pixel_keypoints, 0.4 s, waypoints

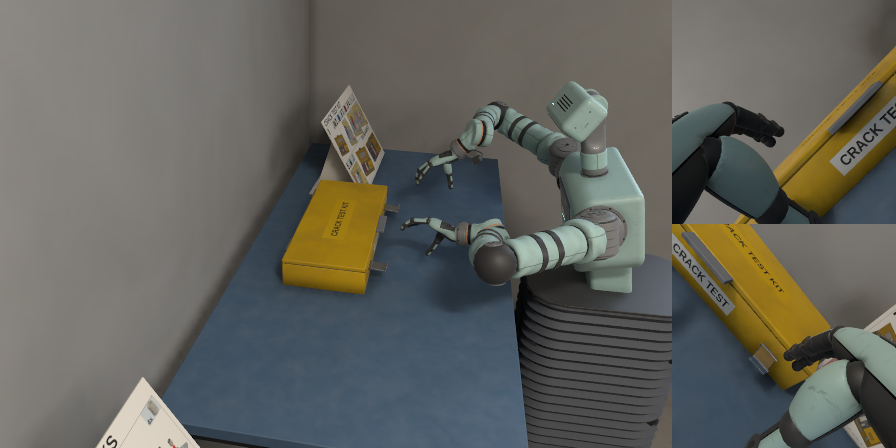R 300 -122 1886, -11 86 50, -99 -14 3, 81, tips 13 -11 103, 18 89 104, 4 89 105. L 219 42 1682, -69 51 51, 66 73 17, 81, tips 13 11 103, 18 -89 104, 3 -89 105. Base. Camera 946, 2 -87 -49

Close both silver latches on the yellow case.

R599407507590464510563436506t500500500i500500501m500500500 L600499476576552476552512474t500500500i500500500m500500500 B500500500
